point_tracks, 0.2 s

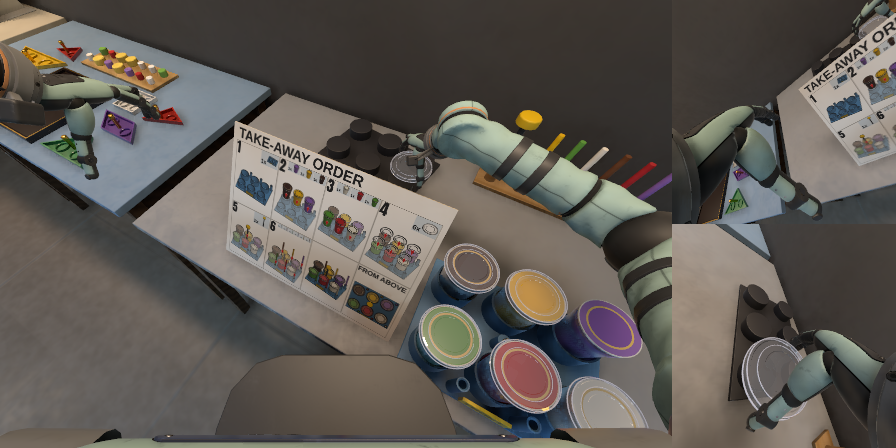R 178 -135 653, 0 55 84, -21 -82 54, 81, tips 14 -17 100, 18 90 101, 3 102 98. L -294 -112 385, 1 55 83, -24 81 -54, 81, tips 13 24 95, 18 -102 96, 3 -103 97. Base. Head 0 52. Camera 584, 0 -55 -83
0: (423.1, 123.5, 0.552)
1: (417.4, 181.9, 0.626)
2: (402.6, 152.1, 0.680)
3: (0.014, -0.017, 0.100)
4: (0.018, 0.090, 0.101)
5: (0.003, 0.102, 0.098)
10: (52.9, 51.7, 0.286)
11: (101.5, 168.4, 0.359)
12: (148.2, 121.5, 0.412)
13: (0.013, 0.024, 0.095)
14: (0.018, -0.102, 0.096)
15: (0.003, -0.103, 0.097)
base: (0.000, 0.000, 0.000)
head: (0.000, 0.900)

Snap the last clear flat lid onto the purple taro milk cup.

0: (433.4, 114.7, 0.504)
1: (426.4, 179.3, 0.576)
2: (408.5, 147.8, 0.631)
3: (0.014, -0.012, 0.102)
4: (0.018, 0.085, 0.102)
10: (53.1, 51.7, 0.285)
11: (101.6, 168.4, 0.358)
12: (148.2, 121.5, 0.412)
